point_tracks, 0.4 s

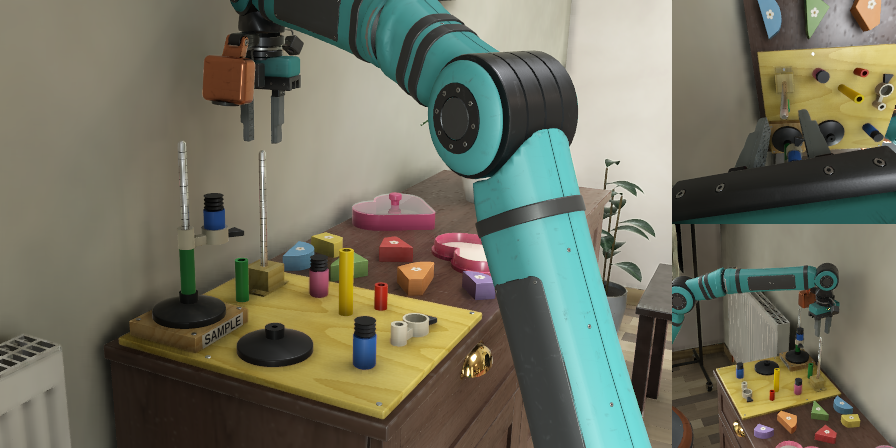R -115 -141 1290, -1 96 29, 95 11 -31, 36. Camera 493, 1 -96 -29
0: (260.7, 55.4, 1.255)
1: (245.3, 131.8, 1.298)
2: (278.1, 134.5, 1.281)

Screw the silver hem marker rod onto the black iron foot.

0: (259.8, 82.5, 1.266)
1: (245.5, 157.5, 1.309)
2: (278.0, 160.1, 1.292)
